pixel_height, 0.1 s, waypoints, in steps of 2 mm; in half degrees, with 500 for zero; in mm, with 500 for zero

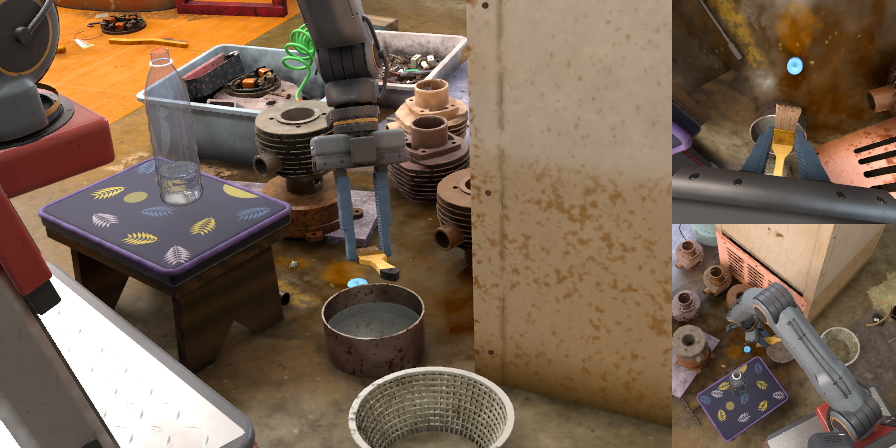R -15 778 1384, 3 90 -44, 98 6 20, 38. Camera 898, -4 47 88, 100 8 0

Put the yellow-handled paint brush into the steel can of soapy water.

R368253063492516498490
